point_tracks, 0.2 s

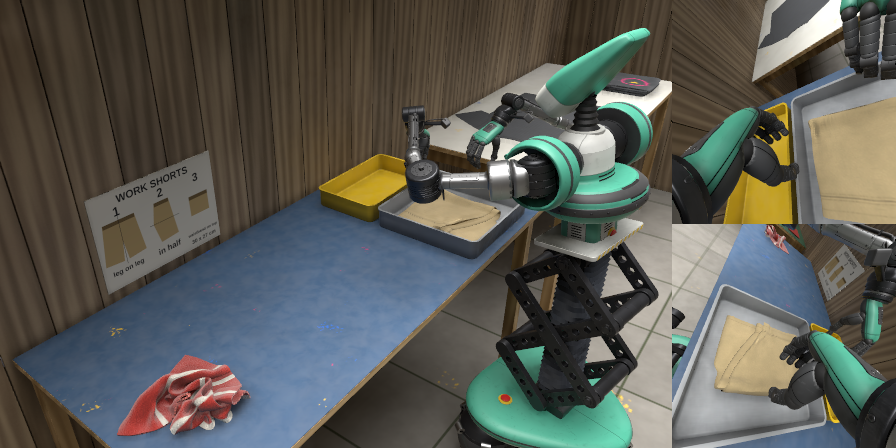R 506 -208 2030, 1 88 48, -88 23 -41, 47, tips 15 16 125, 21 78 125, 4 78 125, -13 79 121, -27 80 110. L 295 -224 2064, 1 87 49, -33 46 -82, 47, tips 15 -16 124, 21 -78 126, 4 -78 125, -12 -78 122, -28 -80 109. Base. Camera 1035, -3 -87 -50
0: (487.9, 128.3, 1.973)
1: (491.4, 160.1, 2.044)
2: (476.0, 163.8, 2.017)
3: (0.015, 0.016, 0.125)
4: (0.021, 0.078, 0.125)
5: (0.004, 0.078, 0.125)
6: (-0.013, 0.079, 0.121)
7: (-0.027, 0.080, 0.110)
10: (422.6, 125.1, 2.005)
11: (418.4, 161.9, 2.036)
12: (422.4, 154.6, 2.092)
13: (0.015, -0.016, 0.124)
14: (0.021, -0.078, 0.126)
15: (0.004, -0.078, 0.125)
16: (-0.012, -0.078, 0.122)
17: (-0.028, -0.080, 0.109)
base: (0.000, 0.000, 0.000)

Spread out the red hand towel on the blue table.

0: (484.3, 127.9, 1.986)
1: (489.1, 159.6, 2.055)
2: (472.5, 162.8, 2.034)
4: (0.021, 0.079, 0.125)
6: (-0.012, 0.079, 0.121)
10: (418.6, 127.6, 1.995)
11: (415.6, 164.6, 2.026)
12: (417.8, 156.8, 2.083)
13: (0.015, -0.015, 0.124)
14: (0.021, -0.078, 0.125)
16: (-0.013, -0.078, 0.122)
